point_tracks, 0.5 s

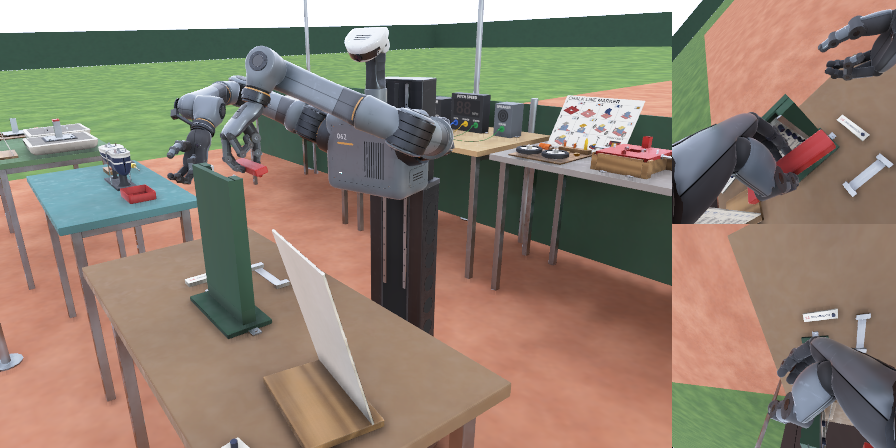R -407 -147 1305, -26 37 -89, 5 93 37, 36, tips 17 20 124, 26 72 125, 6 73 125, -13 41 67. L -205 -142 1207, 24 88 40, 83 -40 39, 25, tips 17 -25 124, 25 -67 125, 6 -67 125, -13 -42 57. Base. Camera 612, -3 -94 -34
0: (196.4, 152.4, 1.412)
1: (170.7, 153.4, 1.295)
2: (174.3, 174.9, 1.315)
3: (0.017, 0.020, 0.124)
4: (0.026, 0.072, 0.125)
5: (0.006, 0.073, 0.125)
6: (-0.013, 0.041, 0.067)
10: (229.8, 111.4, 1.159)
11: (255.2, 158.2, 1.216)
12: (237.8, 165.1, 1.199)
13: (0.017, -0.025, 0.124)
14: (0.025, -0.067, 0.125)
15: (0.006, -0.067, 0.125)
16: (-0.013, -0.042, 0.057)
base: (0.000, 0.000, 0.000)

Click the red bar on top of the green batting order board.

0: (196.5, 152.3, 1.412)
1: (170.7, 153.3, 1.294)
2: (174.4, 174.8, 1.315)
3: (0.017, 0.021, 0.124)
4: (0.026, 0.073, 0.125)
5: (0.006, 0.072, 0.125)
10: (208.5, 87.1, 1.080)
11: (224.3, 142.7, 1.132)
12: (211.2, 145.4, 1.116)
13: (0.019, -0.039, 0.121)
14: (0.024, -0.059, 0.123)
15: (0.006, -0.061, 0.123)
16: (-0.013, -0.042, 0.056)
